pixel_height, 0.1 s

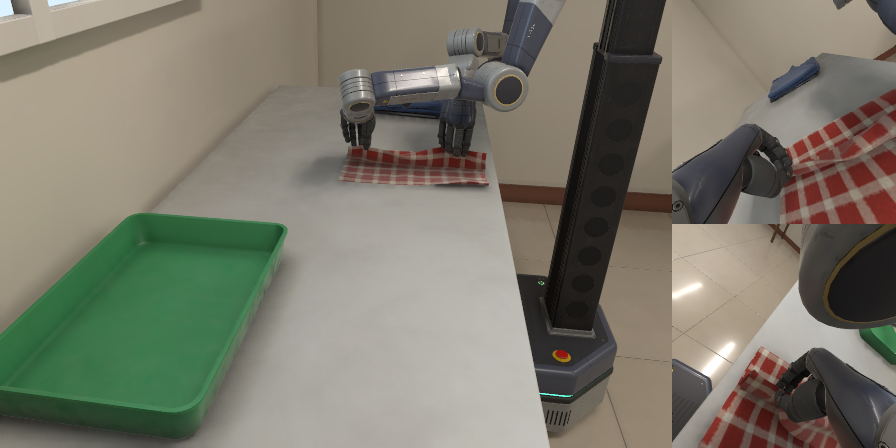R 291 468 1257, 3 99 16, -19 16 -97, 0, tips 16 42 123, 20 56 125, 4 57 125, -13 51 122, -27 53 109. L 70 469 1291, 6 97 25, -2 25 -97, 0, tips 16 -45 121, 20 -57 125, 5 -57 124, -13 -52 122, -28 -55 109. Base. Camera 531, 0 47 88, 100 0 0

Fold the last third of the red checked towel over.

R461150061t501514494i500489496m500495497r500501500l500501500 L365145060t501489495i500509496m500503498r500498500l500499500 B500500500
